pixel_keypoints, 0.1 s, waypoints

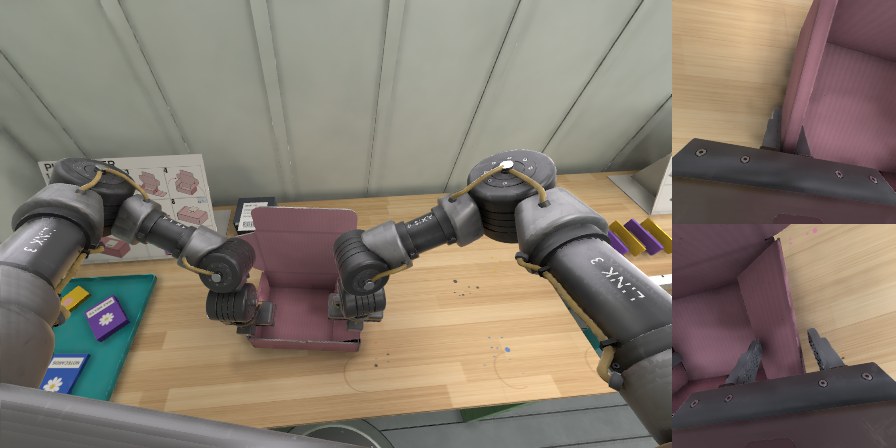R 37 222 671, -3 48 88, 100 5 0, 64. L -193 245 707, 1 48 88, 100 3 -2, 9. Base. Head 8 49. Camera 714, 0 -65 -76

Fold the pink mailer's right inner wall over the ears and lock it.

R521625523500640519531642520 L410627501428643501420642501 B500500500 E499500
